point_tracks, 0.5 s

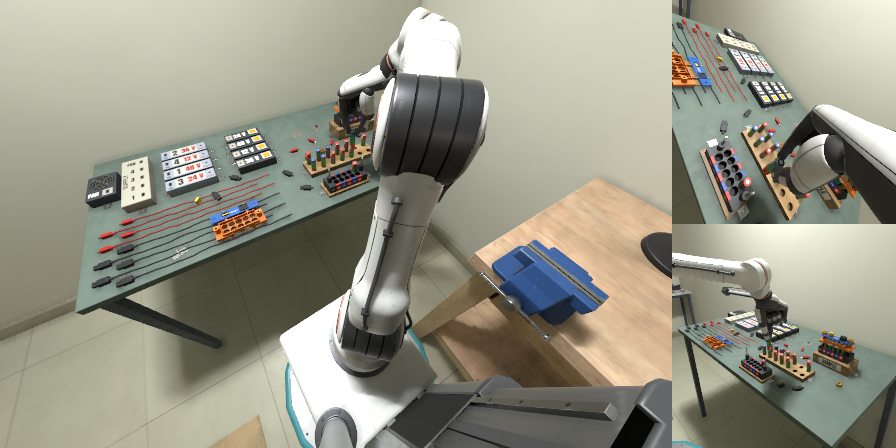R 56 -308 733, -3 57 82, -86 -43 27, 4, tips 21 47 176, 23 82 178, 9 63 91, -14 59 80, -31 59 73. Base. Camera 589, 0 -60 -80
0: (355.8, 89.9, 0.634)
1: (355.2, 129.8, 0.729)
2: (348.9, 127.5, 0.736)
3: (0.021, 0.047, 0.176)
4: (0.023, 0.082, 0.178)
5: (0.009, 0.063, 0.091)
6: (-0.014, 0.059, 0.080)
7: (-0.031, 0.059, 0.073)
base: (0.000, 0.000, 0.000)

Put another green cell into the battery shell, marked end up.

0: (352.9, 117.2, 0.658)
1: (352.2, 152.5, 0.753)
2: (346.9, 150.5, 0.759)
3: (0.022, 0.058, 0.174)
4: (0.024, 0.072, 0.175)
5: (0.009, 0.064, 0.089)
6: (-0.014, 0.061, 0.079)
7: (-0.030, 0.059, 0.072)
